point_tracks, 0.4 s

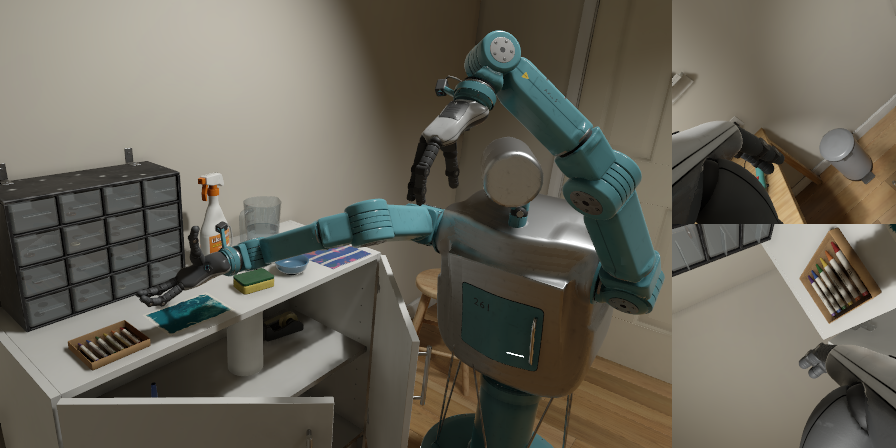R -337 72 992, -39 -36 -85, -62 78 -5, 96, tips 15 -36 107, 21 130 107, 4 130 108. L 157 -57 797, -5 94 34, 66 -22 72, 96, tips 15 12 123, 21 -106 124, 4 -106 125. Camera 975, 5 -94 -34
0: (201.0, 276.4, 1.093)
1: (182.0, 236.7, 0.994)
2: (144.4, 283.1, 0.989)
3: (0.015, -0.036, 0.107)
4: (0.021, 0.130, 0.107)
5: (0.004, 0.130, 0.108)
10: (443.5, 109.3, 0.756)
11: (452.6, 180.6, 0.838)
12: (414.5, 193.3, 0.755)
13: (0.015, 0.012, 0.123)
14: (0.021, -0.106, 0.124)
15: (0.004, -0.106, 0.125)

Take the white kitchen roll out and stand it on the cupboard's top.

0: (198.7, 320.7, 1.060)
1: (165.9, 285.9, 0.964)
2: (139.0, 341.1, 0.961)
5: (0.004, 0.131, 0.108)
